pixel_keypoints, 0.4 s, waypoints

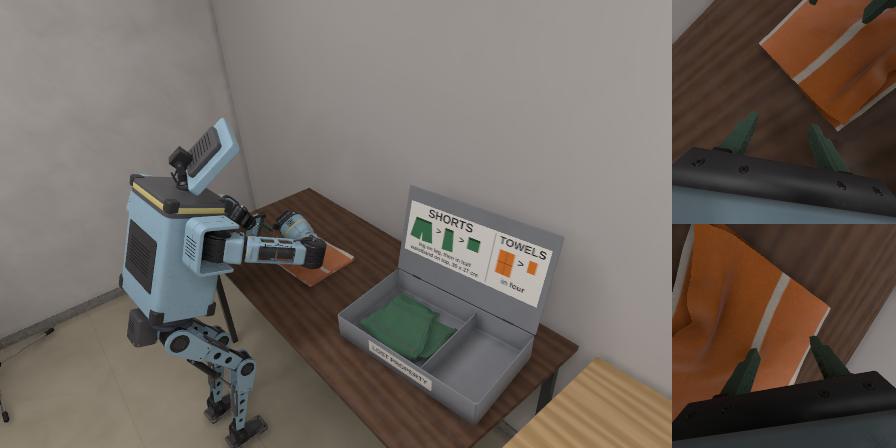R -150 83 2119, 28 47 84, 3 -88 48, 70. L -315 60 2189, 59 49 65, -9 83 -54, 70. Base. Camera 1267, -9 -84 -53

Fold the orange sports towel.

R461493533473526523468507530 L421503488437535486434515494
